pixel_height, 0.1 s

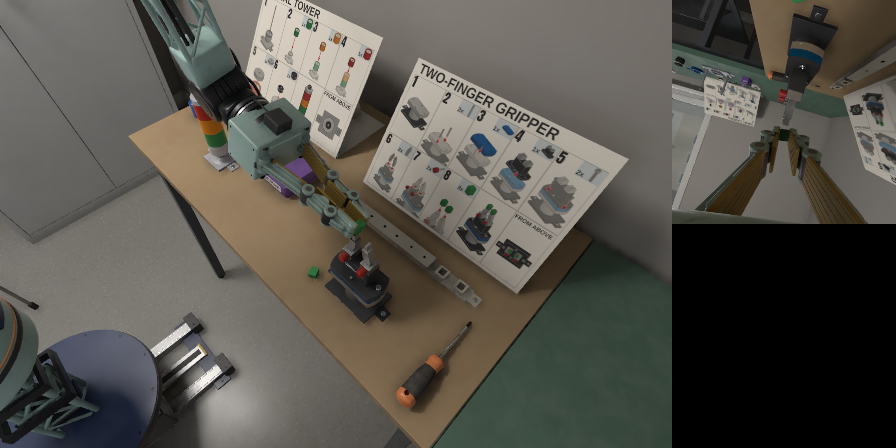R 15 475 365, 68 21 -70, 69 14 71, 17. Base. Camera 687, -1 80 60, 100 1 0

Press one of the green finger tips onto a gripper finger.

R349218208500501500483 B500500500
